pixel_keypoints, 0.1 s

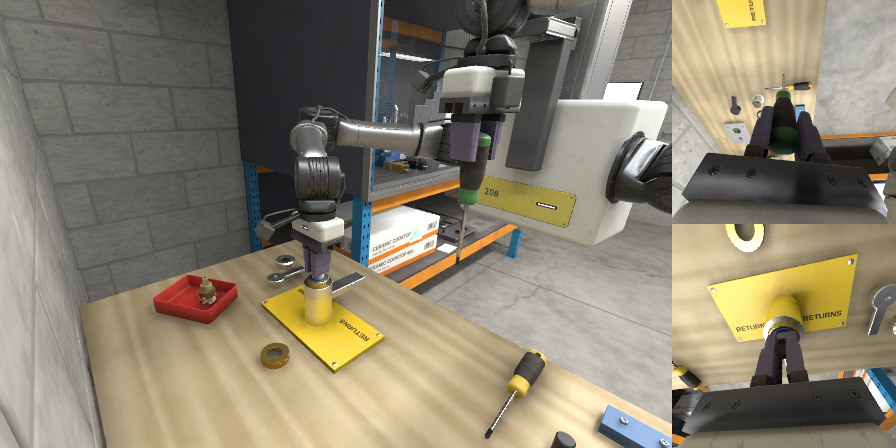R -36 81 611, -2 93 36, -66 -28 70, 9. L 193 -103 446, 0 94 35, 90 -16 42, 28. Base. Camera 426, 2 -93 -36

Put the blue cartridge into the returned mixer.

R479472501488567489472553512 L649247501640389488630390514 B500500500
